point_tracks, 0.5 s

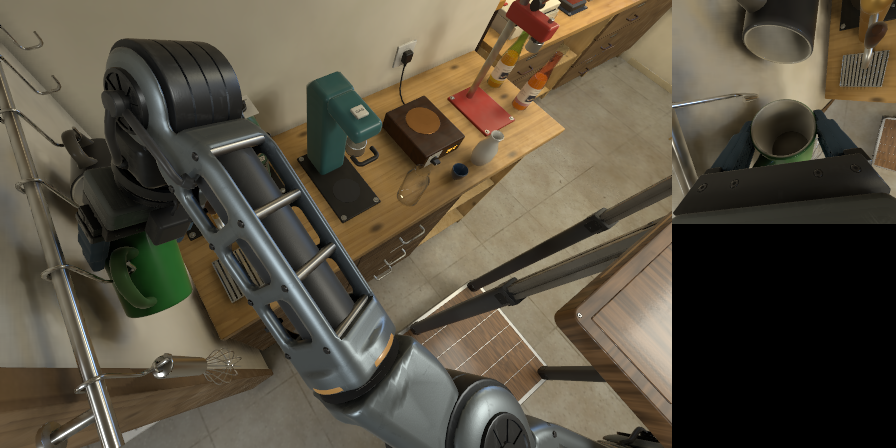R -239 21 370, -56 51 66, 60 -30 74, 79. Camera 1749, 8 -43 -90
0: (153.9, 180.9, 0.292)
1: (87.9, 256.6, 0.334)
2: (177.3, 227.7, 0.407)

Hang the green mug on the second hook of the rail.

0: (156.4, 183.7, 0.297)
1: (96.4, 256.6, 0.342)
2: (175.4, 230.9, 0.408)
